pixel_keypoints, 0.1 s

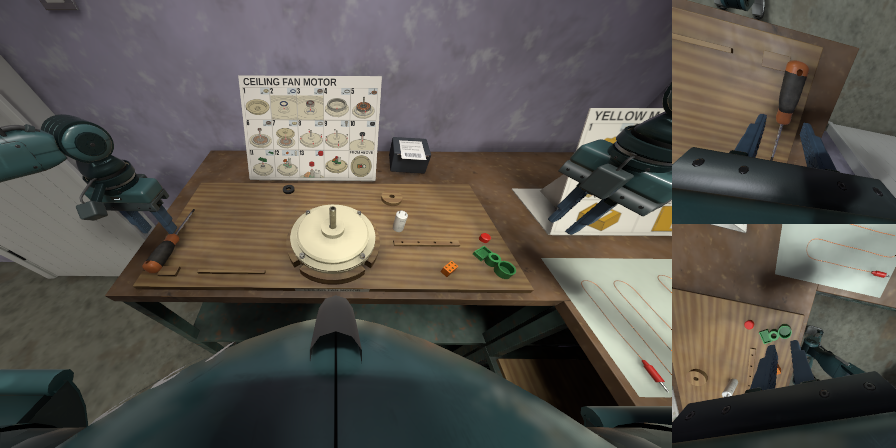R 399 -5 387, 0 66 75, 41 68 -61, 20. L -401 7 503, -1 67 75, -100 -2 0, 48. Base. Head 0 48. Camera 463, 0 -67 -74

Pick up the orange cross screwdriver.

R797403499 L286442505308504505338505504 B500500500 E500499
